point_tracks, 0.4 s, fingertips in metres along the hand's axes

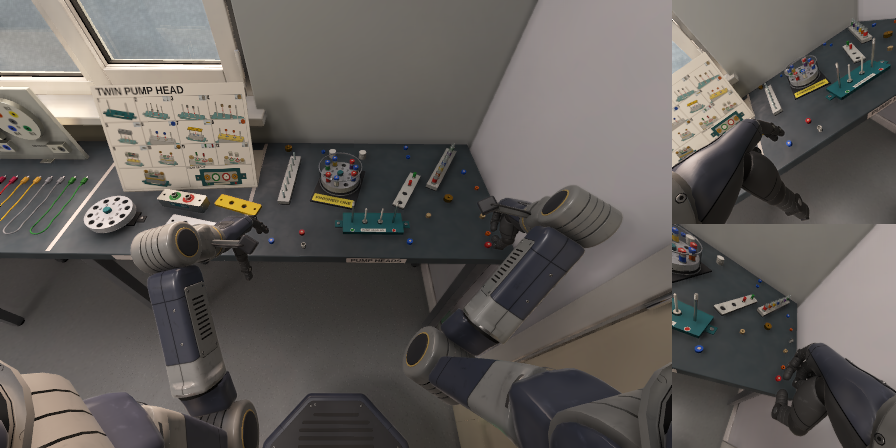R 349 28 616, 0 62 79, 27 -76 59, 6, tips 17 31 106, 18 62 108, 7 43 74, -9 41 67, -21 39 59. L -182 62 630, 17 58 80, -10 81 -57, 96, tips 15 12 123, 24 -106 124, 6 -106 125, -10 -40 66, -21 -39 60. Base. Head 0 52. Camera 635, 0 -61 -79
0: (521.2, 198.4, 0.522)
1: (492.9, 240.3, 0.608)
2: (492.2, 230.9, 0.624)
3 thumb: (0.017, 0.031, 0.106)
4 index: (0.018, 0.062, 0.108)
5 middle: (0.007, 0.043, 0.074)
6 ring: (-0.009, 0.041, 0.067)
7 little: (-0.021, 0.039, 0.059)
10: (229.4, 218.9, 0.535)
11: (247.5, 273.8, 0.597)
12: (260.9, 229.1, 0.664)
13 thumb: (0.015, 0.012, 0.123)
14 index: (0.024, -0.106, 0.124)
15 middle: (0.006, -0.106, 0.125)
16 ring: (-0.010, -0.040, 0.066)
17 little: (-0.021, -0.039, 0.060)
base: (0.000, 0.000, 0.000)
head: (0.001, 0.907)

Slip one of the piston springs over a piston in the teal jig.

0: (521.2, 198.3, 0.522)
1: (493.0, 240.3, 0.608)
2: (492.2, 230.9, 0.624)
3 thumb: (0.018, 0.031, 0.106)
5 middle: (0.007, 0.044, 0.074)
10: (246.2, 207.9, 0.550)
11: (259.6, 263.3, 0.611)
12: (273.1, 221.2, 0.679)
14 index: (0.023, -0.106, 0.124)
15 middle: (0.006, -0.107, 0.125)
16 ring: (-0.010, -0.040, 0.067)
